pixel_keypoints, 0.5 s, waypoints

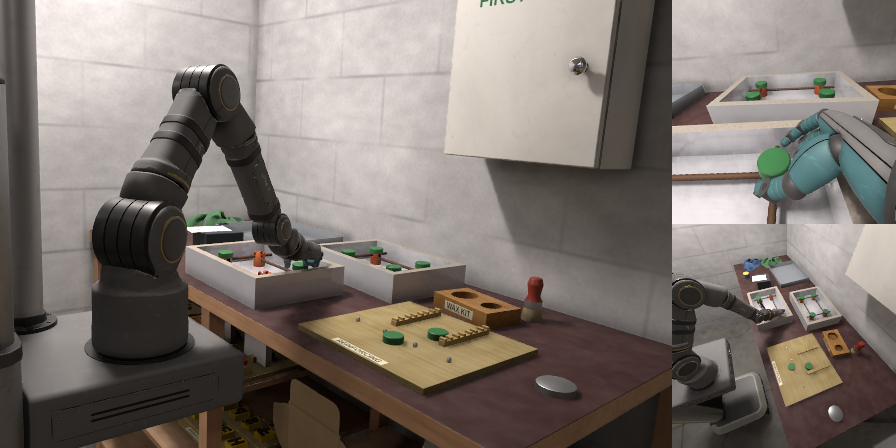R -79 93 1326, -27 51 81, 95 -2 32, 34, tips 14 8 105, 13 70 106, 6 37 60. Camera 1199, 6 -98 -17

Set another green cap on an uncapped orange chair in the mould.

R492488450469531454488530453t499501500i500500500m500499502
